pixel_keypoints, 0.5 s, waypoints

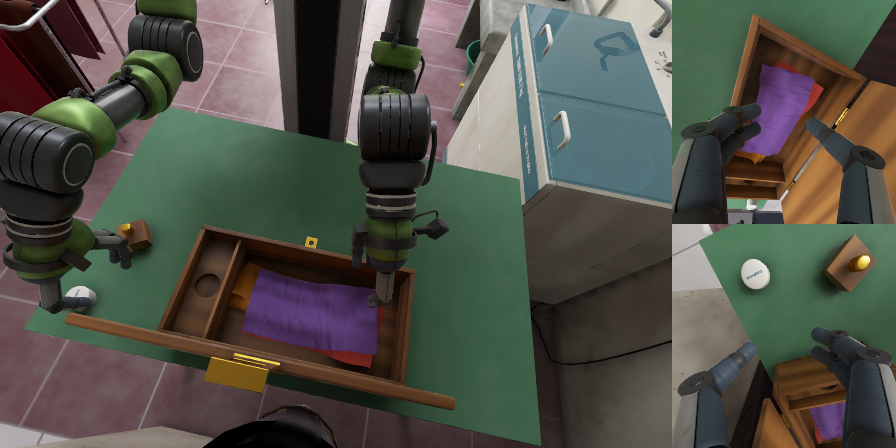R -369 88 528, -8 49 87, 42 -78 47, 60, tips 0 -39 146, 12 38 147, -12 37 146. L 50 84 515, -11 61 78, 14 79 -60, 50, tips 0 34 145, 12 -33 147, -12 -33 147. Base. Camera 651, 8 -47 -88

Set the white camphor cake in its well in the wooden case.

R164552553201627546242560545t500500500i500500500m500500500 L549511500535609503527553497t500500500i500500500m500500500 B500500500
